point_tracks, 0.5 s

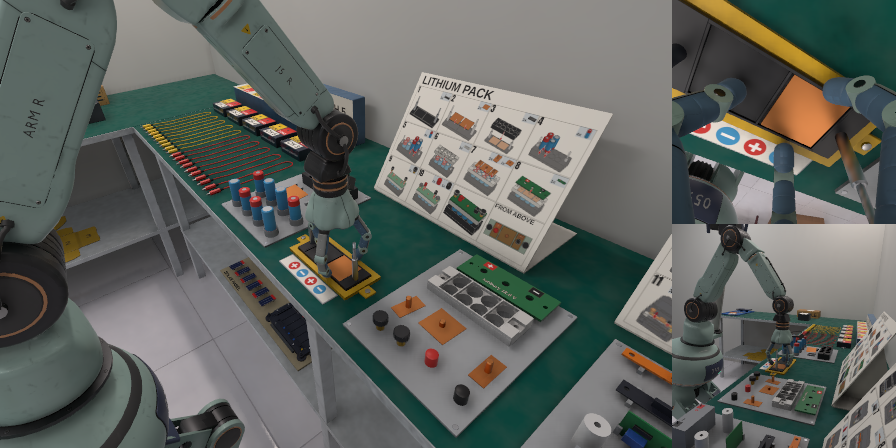R -2 63 733, 5 82 57, 62 42 -66, 64, tips 0 -39 147, 35 20 146, -35 20 147. Base. Camera 490, -5 -82 -57
0: (330.7, 202.9, 0.665)
1: (321.2, 245.9, 0.761)
2: (348.2, 266.7, 0.706)
3: (0.000, -0.039, 0.147)
4: (0.035, 0.020, 0.146)
5: (-0.035, 0.020, 0.147)
base: (0.000, 0.000, 0.000)

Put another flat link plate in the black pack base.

0: (325.2, 159.7, 0.632)
1: (314.5, 211.0, 0.726)
2: (345.6, 228.4, 0.675)
3: (0.000, -0.040, 0.147)
